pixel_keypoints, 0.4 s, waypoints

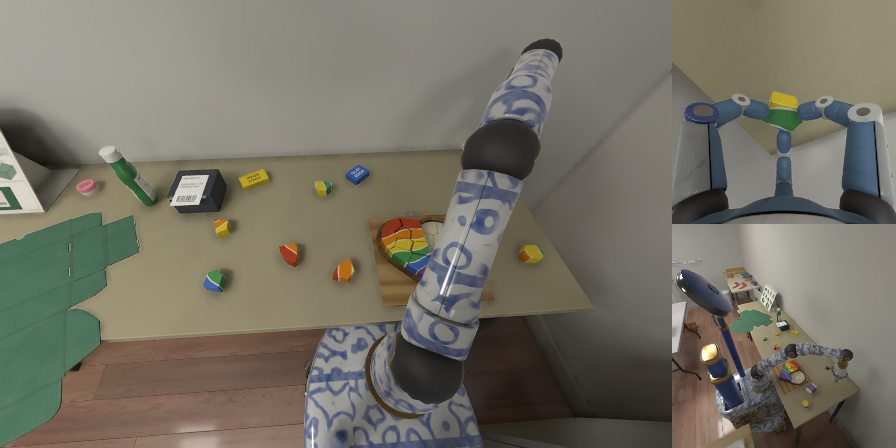R 413 -186 709, 0 59 81, -56 -67 49, 35, tips 0 -27 133, 21 12 133, -21 12 132. Base. Camera 535, 0 -59 -81

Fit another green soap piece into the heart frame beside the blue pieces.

R658370408636437422633421420t500507496i490493493m510494494 B500500500
